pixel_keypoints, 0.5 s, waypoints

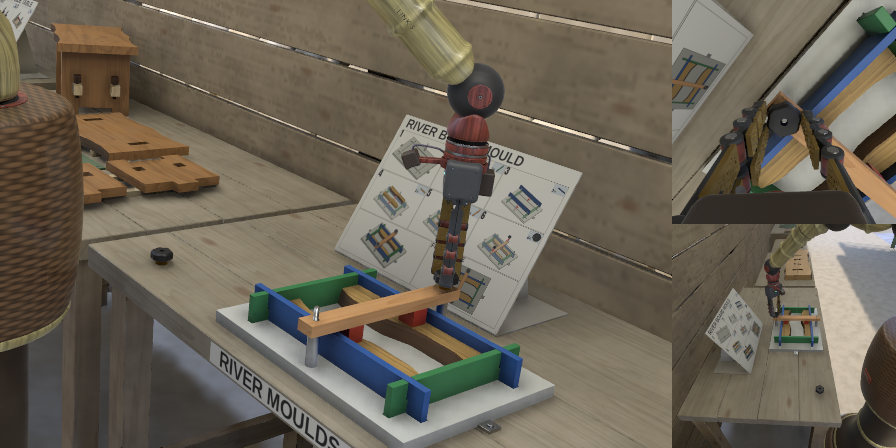R 172 69 1413, -11 94 32, -12 31 -95, 37. Base. Camera 1464, 10 -94 -32

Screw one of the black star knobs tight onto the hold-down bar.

R621454500625563487594565513
